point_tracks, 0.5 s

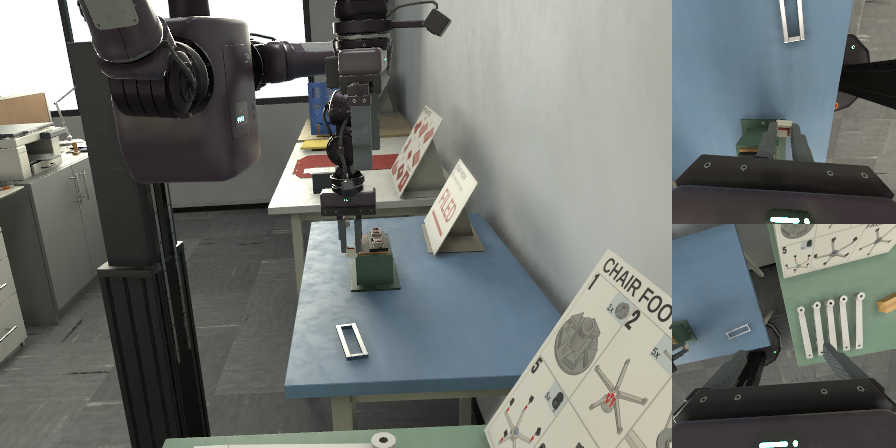R 40 -93 725, 6 95 30, -14 31 -94, 110. L 32 46 1223, 6 95 30, -99 3 10, 19. Base. Camera 1313, -6 -95 -30
0: (362.8, 47.7, 0.688)
1: (371.4, 139.4, 0.786)
2: (361.7, 159.2, 0.664)
10: (347.0, 189.5, 1.188)
11: (340.8, 245.4, 1.225)
12: (359.3, 244.8, 1.221)
base: (0.000, 0.000, 0.000)

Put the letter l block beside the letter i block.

0: (362.9, 47.3, 0.689)
1: (371.5, 139.0, 0.786)
2: (361.7, 158.7, 0.664)
10: (370.4, 165.3, 1.286)
11: (367.9, 217.5, 1.322)
12: (376.8, 217.1, 1.321)
